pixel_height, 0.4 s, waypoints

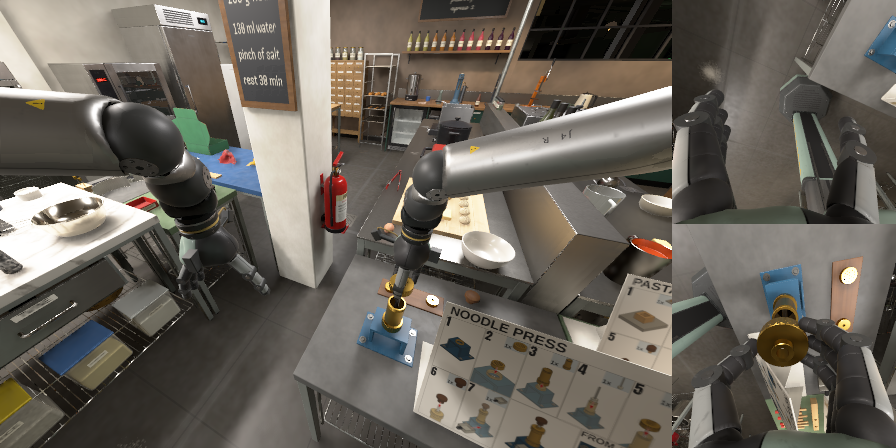R 165 445 361, 0 100 -1, 49 1 87, 52, tips 0 -37 145, 23 25 146, 0 33 147, -23 24 146. L -220 371 292, 0 100 0, 100 0 -8, 126, tips 0 76 145, 23 -74 147, 0 -74 147, -23 -74 147. Base. Camera 715, 0 59 81, 100 0 0

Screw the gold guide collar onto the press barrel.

R401287248500500500485t500511498i500495499m500491499r500496499 L227285345500500500500 B500500500
